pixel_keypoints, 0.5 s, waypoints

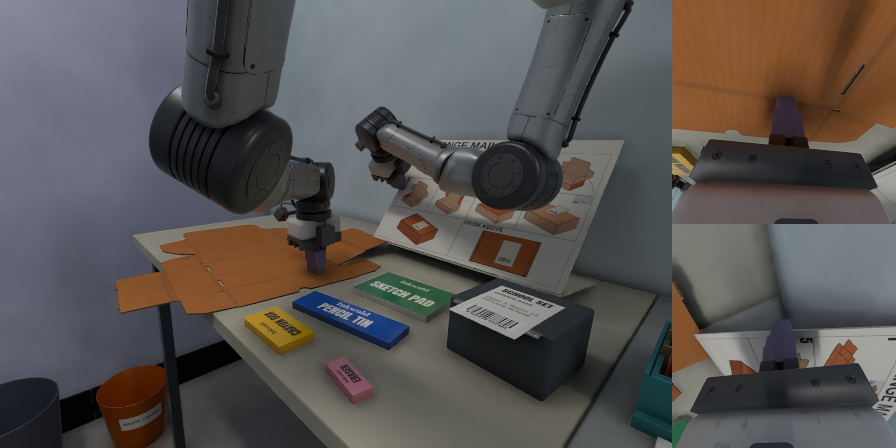R 159 -104 876, 39 60 69, 60 -74 31, 0. L -41 86 696, 2 96 26, 80 -18 58, 0. Base. Camera 260, 1 -97 -23

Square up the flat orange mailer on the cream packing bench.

R547386496558445495564434497 L476476492483562494473566489
